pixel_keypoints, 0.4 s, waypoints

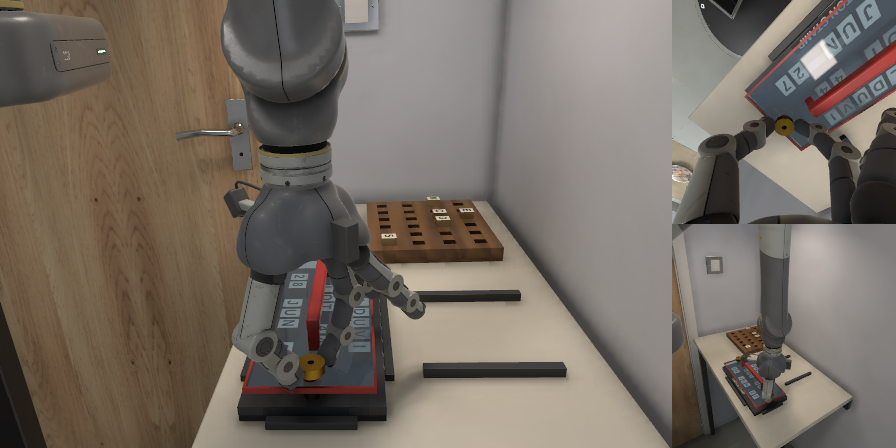R -26 126 481, 4 93 36, 73 -27 63, 24, tips 0 -24 176, 30 124 158, 0 23 179, -30 124 158. Camera 354, -4 -93 -36

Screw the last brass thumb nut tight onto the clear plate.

R466522499461697523486690477t500512495i500491507m500481492r500491507
